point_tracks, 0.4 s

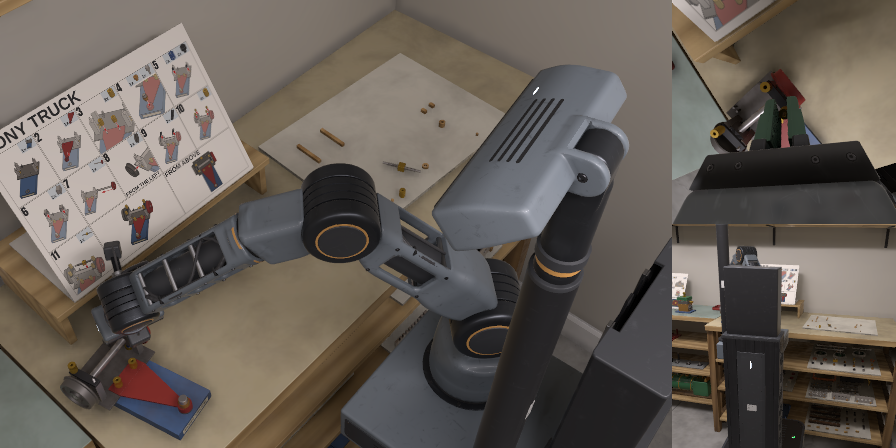R -337 158 1277, -25 26 93, 86 -39 34, 12. Base. Camera 1186, 0 -65 -76
0: (127.3, 309.0, 1.165)
1: (117.7, 324.9, 1.272)
2: (136.2, 316.4, 1.282)
base: (0.000, 0.000, 0.000)

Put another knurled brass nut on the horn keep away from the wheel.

0: (128.8, 312.0, 1.173)
1: (119.9, 327.8, 1.280)
2: (136.7, 320.1, 1.290)
